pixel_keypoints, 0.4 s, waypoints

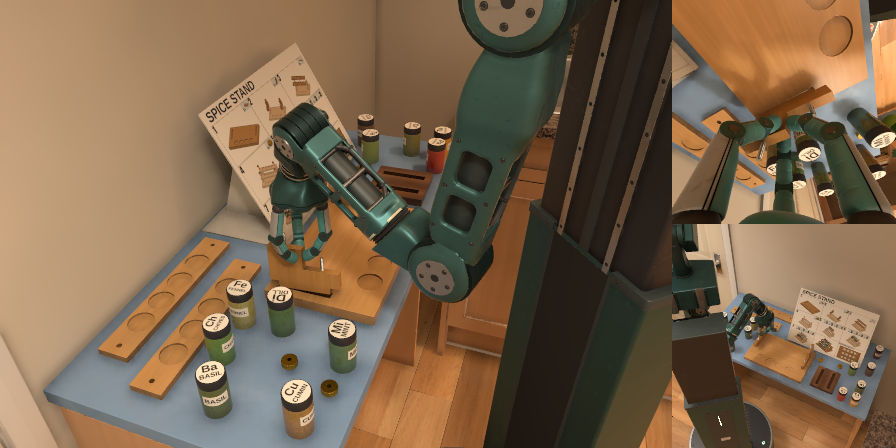R -60 46 959, 0 88 47, 17 46 -87, 10, tips 0 -13 152, 10 6 152, -13 8 152. Base. Camera 680, -3 -82 -57

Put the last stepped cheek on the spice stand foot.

R461448492462536495464547504t498517491i493495496m517481487 B500500500
